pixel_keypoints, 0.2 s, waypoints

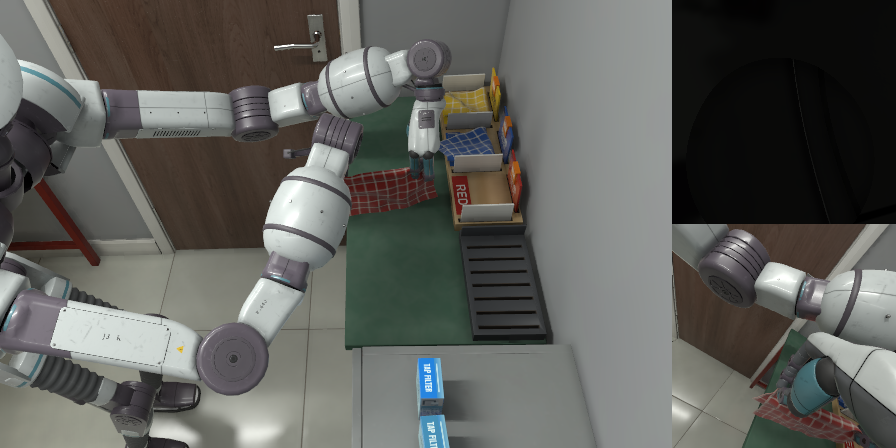R 3 -116 1320, 8 61 79, 4 -79 61, 0, tips 21 53 150, 29 69 154, 6 66 153. L 193 -124 1311, 9 61 79, 4 -79 61, 0, tips 20 -50 152, 31 -65 154, 5 -65 153. Base. Camera 1125, -8 -62 -78

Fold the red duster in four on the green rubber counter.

R496378499500437500501428500t504526488i500479491m501492496 L583372500582422501582431501t506469486i498522489m502509495 B500500500
